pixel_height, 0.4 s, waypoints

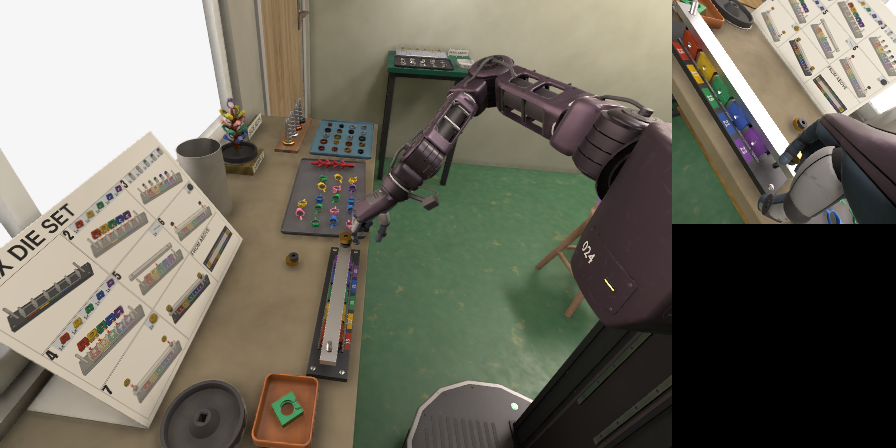R 83 499 568, 0 100 0, -97 0 -22, 22, tips 13 15 104, 13 62 105, 6 37 62, -8 33 55, -18 33 50. Camera 568, 2 63 78, 100 -3 0

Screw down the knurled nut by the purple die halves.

R352238068500500500501t500499500i500501501m500500499r500500499l499500499
